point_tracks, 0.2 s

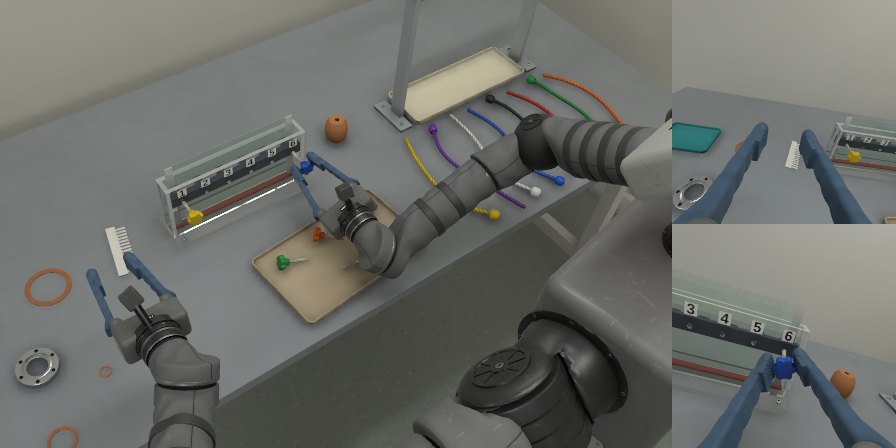R -58 -111 1411, -58 -65 50, 75 -66 2, 24. L -336 74 1102, -57 -53 63, 82 -42 39, 42. Camera 1118, 5 -63 -77
0: (341.1, 205.1, 1.351)
1: (296.6, 173.2, 1.410)
2: (313.6, 158.5, 1.411)
10: (145.5, 320.2, 1.027)
11: (132.2, 262.6, 1.114)
12: (93.6, 280.9, 1.090)

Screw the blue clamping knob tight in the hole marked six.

0: (340.7, 205.9, 1.352)
1: (296.3, 168.8, 1.400)
2: (313.0, 164.3, 1.423)
10: (145.5, 320.2, 1.027)
11: (132.1, 262.7, 1.114)
12: (93.5, 281.0, 1.090)
